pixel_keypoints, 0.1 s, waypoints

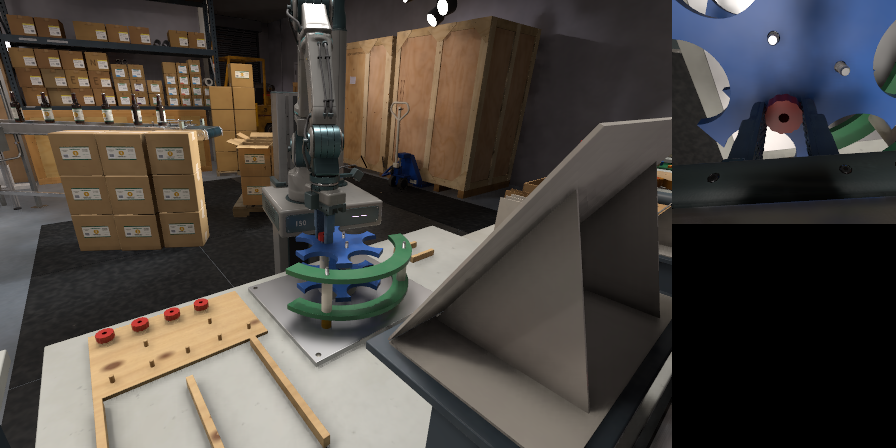R -29 29 817, -2 94 35, 56 30 -77, 30. Base. Camera 470, 2 -93 -36

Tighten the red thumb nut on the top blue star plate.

R488445500488513488487518513 B500500500
